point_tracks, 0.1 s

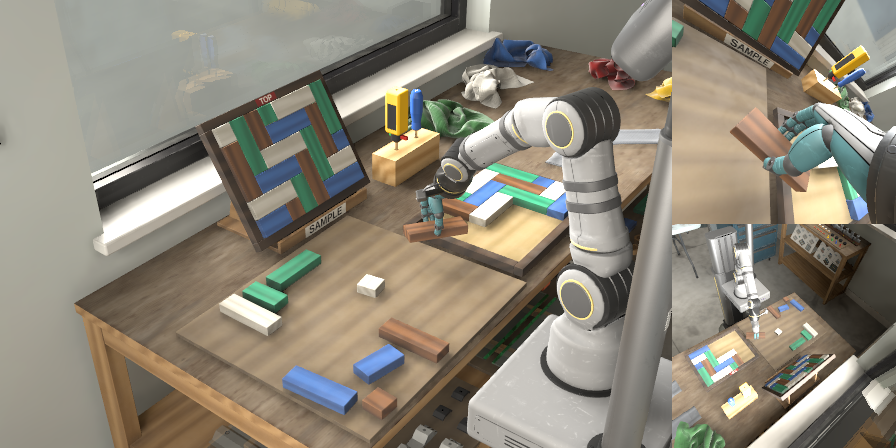R 197 1 1654, 4 87 49, -26 -46 85, 36, tips 13 15 105, 19 64 105, 3 64 105. Base. Camera 959, -3 -85 -52
0: (433.4, 170.0, 1.595)
1: (437.5, 230.2, 1.630)
2: (427.4, 217.3, 1.678)
3: (0.013, 0.015, 0.105)
4: (0.019, 0.064, 0.105)
5: (0.003, 0.064, 0.105)
base: (0.000, 0.000, 0.000)

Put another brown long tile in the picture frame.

0: (457.9, 162.7, 1.619)
1: (457.1, 219.6, 1.665)
2: (453.8, 209.0, 1.700)
3: (0.013, 0.029, 0.102)
4: (0.018, 0.056, 0.104)
5: (0.003, 0.059, 0.105)
